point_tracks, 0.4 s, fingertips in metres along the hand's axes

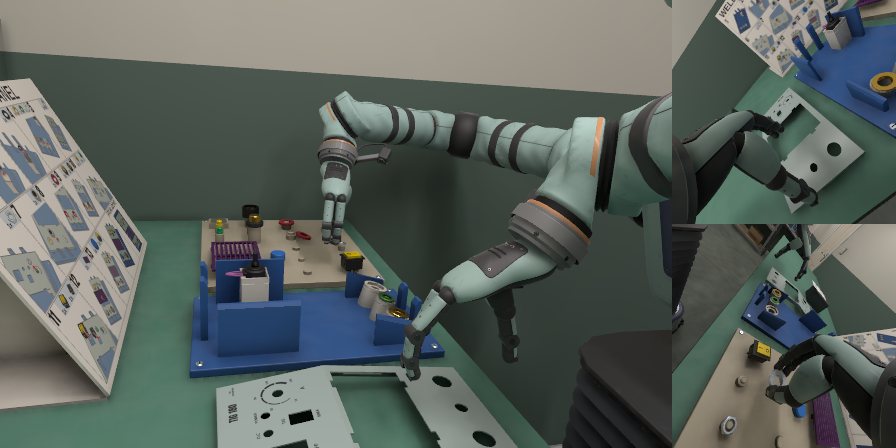R -5 17 790, -11 96 26, -12 25 -96, 21, tips 12 22 104, 20 54 105, 5 56 105. L 112 118 440, -6 95 29, 97 -1 25, 81, tips 13 9 103, 18 -88 104, 3 -89 105. Base. Camera 294, 7 -95 -29
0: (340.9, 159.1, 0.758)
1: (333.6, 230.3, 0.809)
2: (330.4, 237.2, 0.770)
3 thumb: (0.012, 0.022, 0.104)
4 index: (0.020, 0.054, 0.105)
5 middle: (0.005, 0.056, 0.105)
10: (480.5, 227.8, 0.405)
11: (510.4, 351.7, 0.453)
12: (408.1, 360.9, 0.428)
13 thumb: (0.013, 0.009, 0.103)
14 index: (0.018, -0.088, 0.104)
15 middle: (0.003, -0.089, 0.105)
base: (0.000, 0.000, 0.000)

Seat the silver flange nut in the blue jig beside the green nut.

0: (364.3, 160.2, 0.710)
1: (351.2, 238.1, 0.748)
2: (344.8, 241.0, 0.725)
3 thumb: (0.013, 0.036, 0.100)
4 index: (0.019, 0.049, 0.104)
5 middle: (0.005, 0.050, 0.103)
10: (479.9, 228.1, 0.405)
11: (509.8, 352.0, 0.453)
12: (407.5, 361.2, 0.428)
